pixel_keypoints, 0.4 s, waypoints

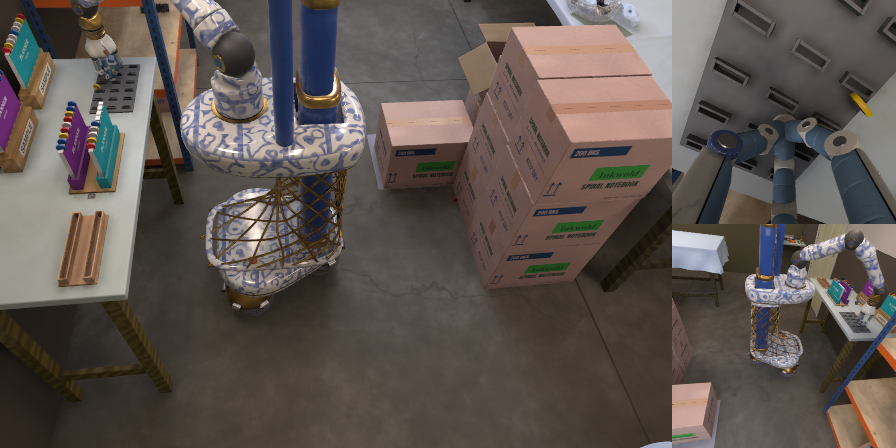R -746 -496 1714, -4 59 81, -99 8 -11, 0, tips 0 -5 146, 5 3 146, -5 3 146. Base. Camera 1915, 6 -59 -80

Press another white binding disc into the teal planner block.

R259231499282277501260278498t500531476i464479463m537478461 B500500500
